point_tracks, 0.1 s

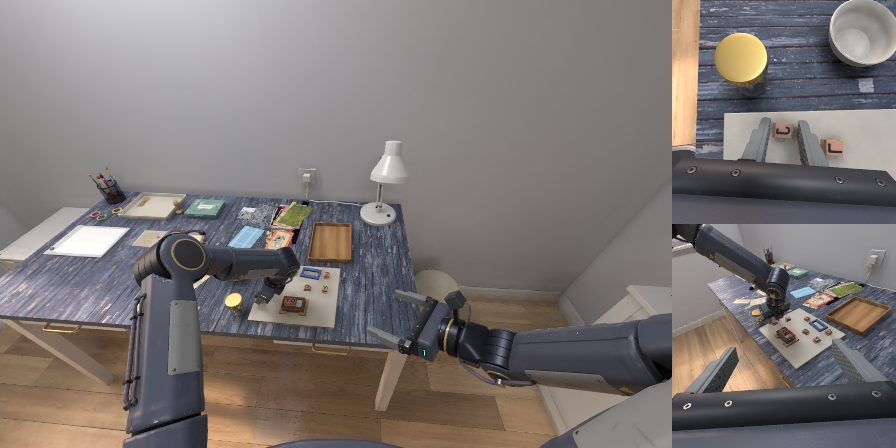R 114 194 584, -75 -11 65, 62 -46 64, 110. L -252 240 888, -49 60 64, 20 -63 75, 31. Camera 796, 0 -76 -65
0: (442.3, 331.8, 0.506)
1: (371.2, 332.7, 0.542)
2: (400.5, 292.6, 0.625)
10: (271.9, 278.3, 0.812)
11: (262.9, 288.6, 0.907)
12: (256.6, 301.3, 0.869)

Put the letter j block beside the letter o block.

0: (442.3, 331.9, 0.506)
1: (371.3, 332.7, 0.542)
2: (400.5, 292.6, 0.625)
10: (271.7, 278.9, 0.813)
11: (261.0, 292.9, 0.897)
12: (258.5, 297.9, 0.882)
